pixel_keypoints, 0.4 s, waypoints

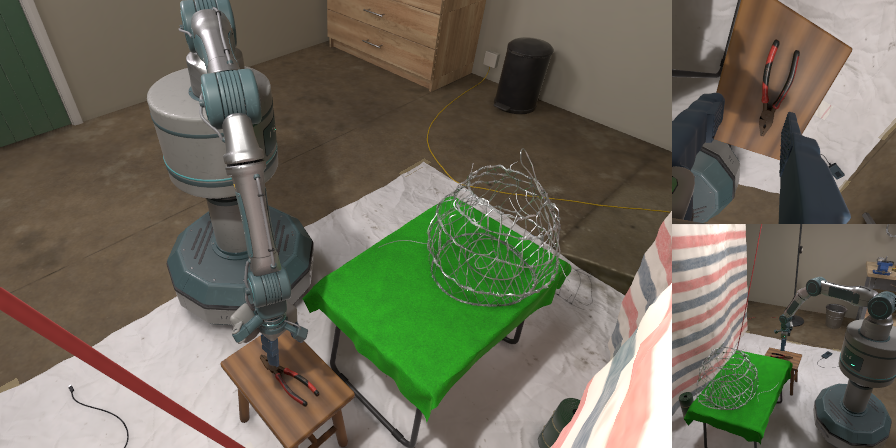R -145 318 1112, -3 77 63, -64 47 -61, 70. Camera 1394, 0 -74 -67

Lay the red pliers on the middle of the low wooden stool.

R428605485447637489419673491
